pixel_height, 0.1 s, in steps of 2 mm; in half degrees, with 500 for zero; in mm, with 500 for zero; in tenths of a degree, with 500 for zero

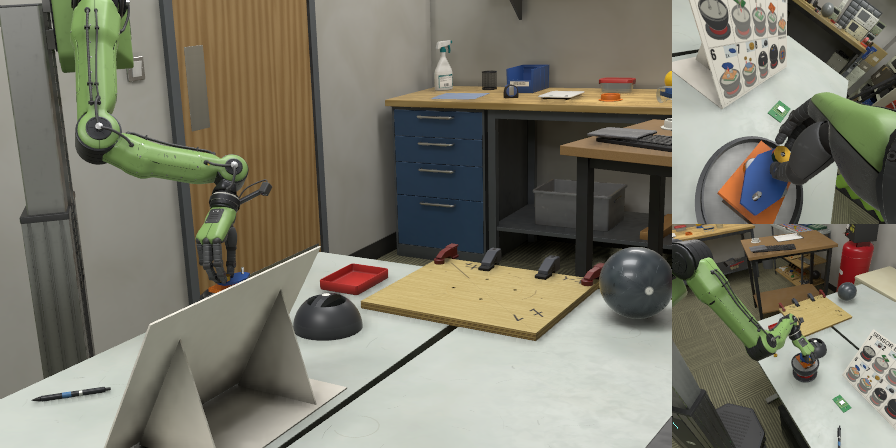R -260 563 1783, 6 99 -8, -40 -5 -92, 24, tips 15 27 124, 24 67 125, 7 65 125, -10 40 66. Base. Camera 1446, -1 25 97, 100 5 0

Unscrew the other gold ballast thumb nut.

R224273442492537492494t499503500i500498500m500496500r500500500 B500500500
